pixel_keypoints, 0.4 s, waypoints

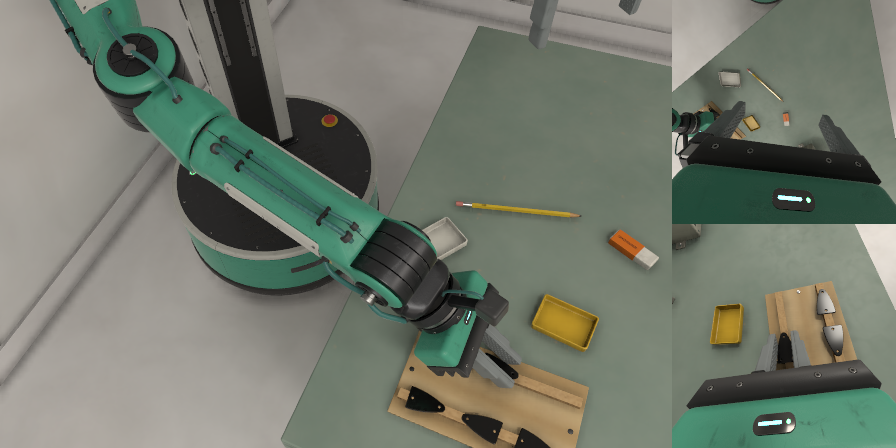R 201 170 707, 68 62 40, -43 77 -48, 20. L 276 -228 657, 7 55 83, 91 -37 17, 110. Camera 1540, -7 -55 -83

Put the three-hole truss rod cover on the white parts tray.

R579559498644594521646634521 L782092500795164500697219500
